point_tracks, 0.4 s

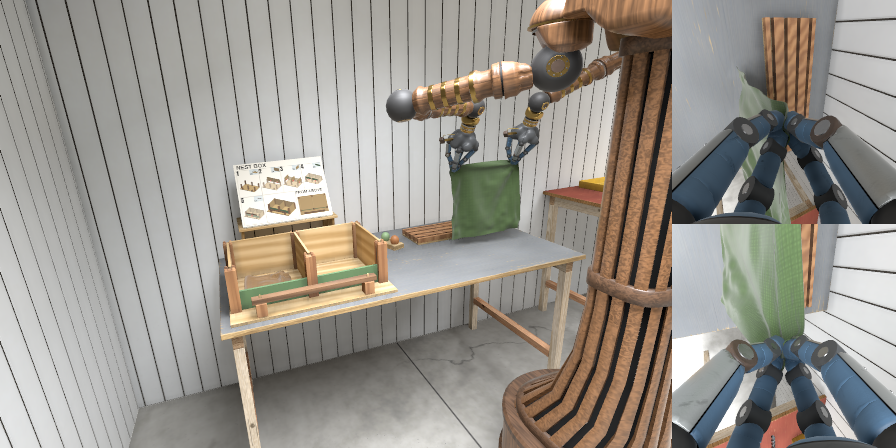R 847 -307 1766, -6 75 66, 47 -56 68, 2, tips 0 -11 181, 8 1 179, 1 11 184, -10 -3 184. L 540 -260 1682, -6 75 66, -88 -35 32, 0, tips 0 11 182, 12 0 182, 0 -6 182, -15 3 175. Base. Camera 683, -7 -95 -30
0: (523.0, 135.5, 1.687)
1: (512.7, 159.4, 1.759)
2: (513.4, 157.3, 1.774)
3: (0.000, -0.011, 0.181)
4: (0.008, 0.001, 0.179)
5: (0.001, 0.011, 0.184)
6: (-0.010, -0.003, 0.184)
10: (461.8, 141.9, 1.603)
11: (452.1, 164.9, 1.686)
12: (456.5, 166.3, 1.679)
13: (0.000, 0.011, 0.182)
14: (0.012, 0.000, 0.182)
15: (0.000, -0.006, 0.182)
16: (-0.015, 0.003, 0.175)
base: (0.000, 0.000, 0.000)

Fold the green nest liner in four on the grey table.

0: (523.1, 135.5, 1.688)
1: (512.9, 159.3, 1.760)
2: (513.6, 157.4, 1.774)
3: (0.000, 0.027, 0.153)
4: (-0.037, 0.000, 0.140)
5: (0.000, -0.046, 0.139)
6: (0.047, 0.000, 0.139)
10: (461.6, 142.2, 1.603)
11: (451.9, 165.2, 1.685)
12: (456.2, 166.5, 1.679)
13: (0.000, -0.027, 0.153)
14: (-0.040, 0.000, 0.139)
15: (0.000, 0.046, 0.140)
16: (0.019, 0.000, 0.148)
